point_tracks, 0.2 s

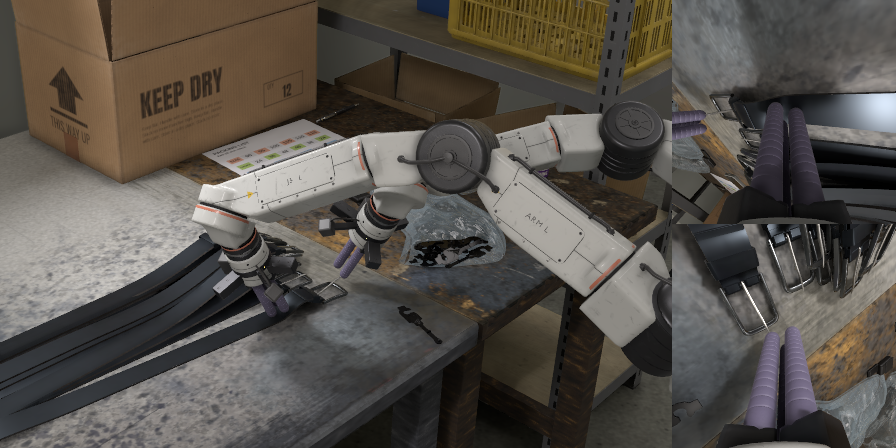R 16 78 1906, -39 60 70, -82 -57 4, 10. L -102 142 1821, 31 67 68, -72 63 -30, 10. Camera 1035, 2 -87 -49
0: (371.1, 226.8, 1.822)
1: (350.5, 270.8, 1.905)
2: (337.1, 261.4, 1.906)
10: (250.8, 260.3, 1.740)
11: (269.5, 310.7, 1.817)
12: (282.1, 299.5, 1.825)

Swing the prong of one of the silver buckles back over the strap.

0: (370.3, 227.1, 1.820)
1: (349.4, 271.2, 1.903)
2: (336.2, 261.8, 1.904)
10: (250.9, 262.3, 1.742)
11: (269.8, 312.6, 1.819)
12: (282.4, 301.3, 1.827)
